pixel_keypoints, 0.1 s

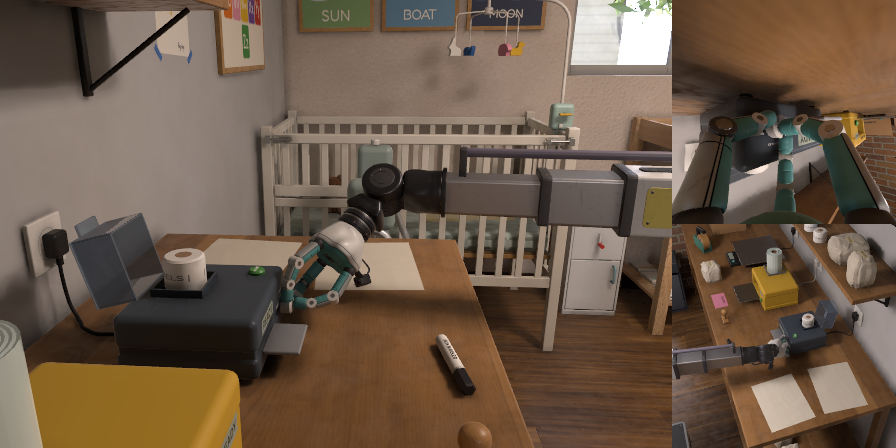R -62 121 842, -58 73 -36, 35 -18 -92, 12, tips 0 -19 145, 2 1 138, -17 13 146. Camera 408, -1 -96 -30

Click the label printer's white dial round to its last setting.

R504530500456617503463615498t500499500i502501500m499500500
